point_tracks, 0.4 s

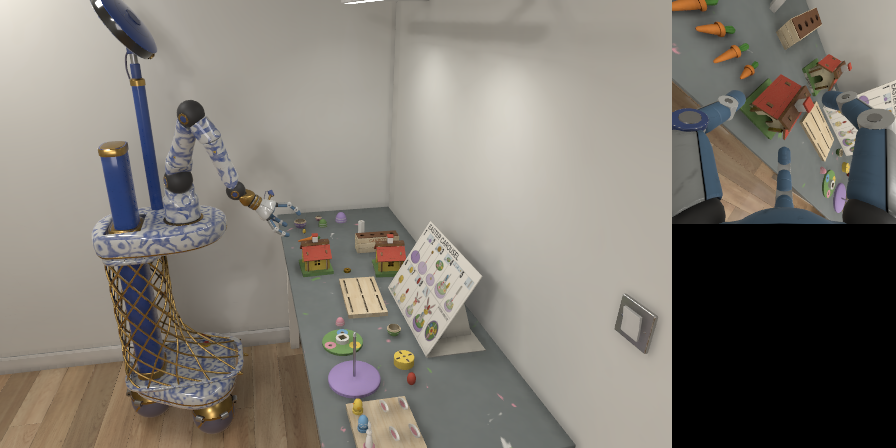R -187 -1 1986, 78 51 36, 44 -4 -90, 96, tips 0 -56 147, 48 28 147, -48 28 147. Base. Camera 953, -1 -92 -39
0: (263.4, 207.2, 1.942)
1: (283.3, 223.2, 2.038)
2: (293.7, 222.1, 1.934)
3: (0.000, -0.056, 0.147)
4: (0.048, 0.028, 0.147)
5: (-0.048, 0.028, 0.147)
base: (0.000, 0.000, 0.000)

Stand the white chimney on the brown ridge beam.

done
